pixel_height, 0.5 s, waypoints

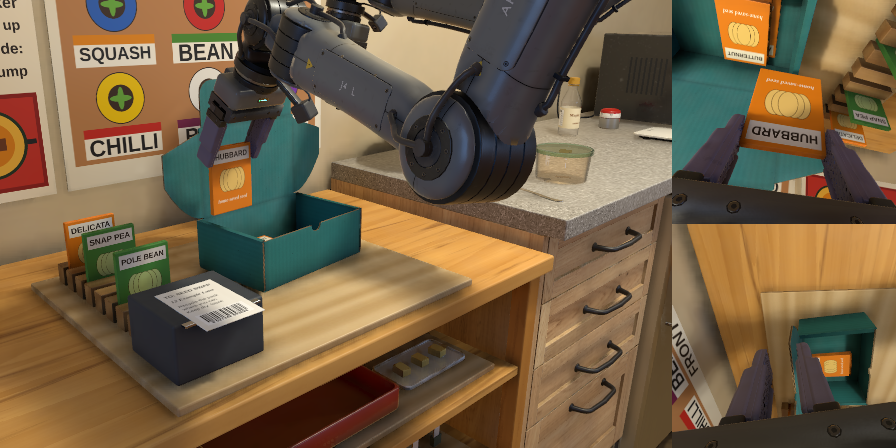R -12 131 1190, -20 98 -1, 76 14 -64, 26. L -154 193 922, -37 87 34, -67 0 -74, 74. Base. Camera 406, 0 31 95, 100 -1 0

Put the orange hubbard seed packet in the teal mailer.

L272149204500498500498 B500500500
